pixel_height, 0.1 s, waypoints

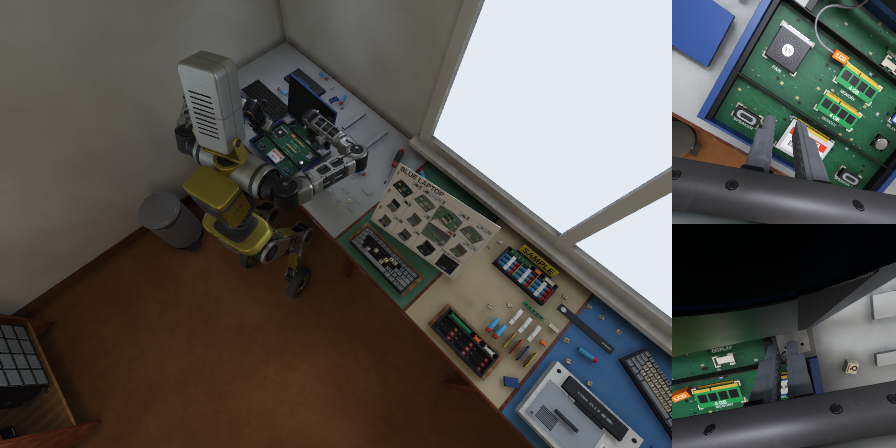R -102 1210 952, 11 99 11, 67 0 -75, 8. L -341 1169 984, 10 98 18, 88 0 -48, 20. Base. Camera 1268, -2 91 41, 100 2 0

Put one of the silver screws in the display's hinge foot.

R319147047500500500499 L267134099500500500500 B500500500
